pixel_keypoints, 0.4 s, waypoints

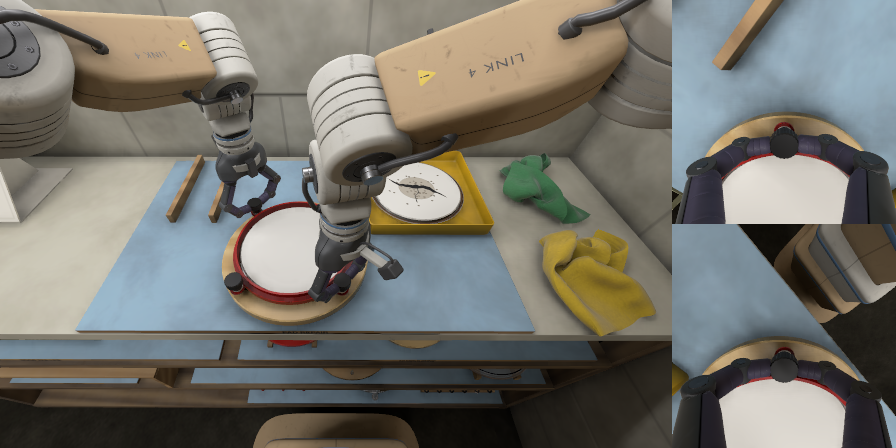R 10 99 469, 0 66 75, -70 54 -47, 19, tips 0 -18 130, 0 18 131. L -164 -33 585, 0 66 75, 70 -54 47, 19, tips 0 18 129, 0 -17 130. Base. Head 0 49. Camera 483, 0 -66 -75

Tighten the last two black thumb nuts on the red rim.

R507519498514574501496601495t500498500i500501500 L405402497428466500409483495t500502500i500499500 B500499500 E501500
